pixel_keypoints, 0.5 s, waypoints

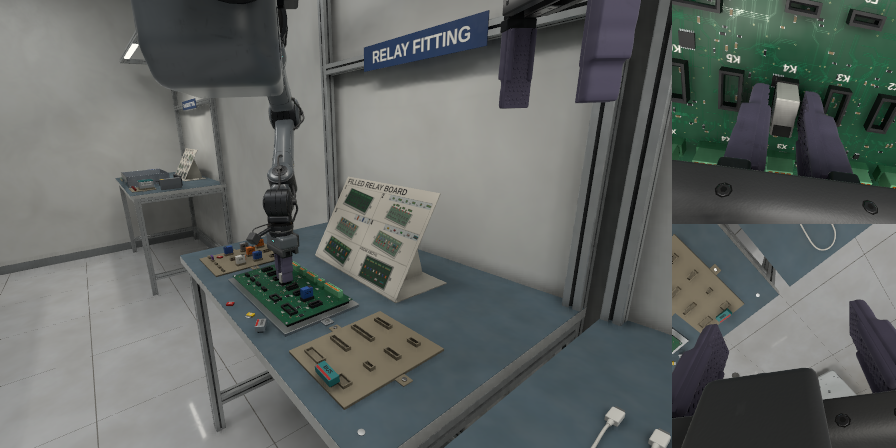R 193 -119 319, 4 96 28, 13 27 -95, 94. L -143 144 987, 4 96 27, -58 -20 79, 24. Base. Camera 443, -4 -96 -28

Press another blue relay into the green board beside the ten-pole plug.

R730104500 L444499493443557494451565494 B500500500
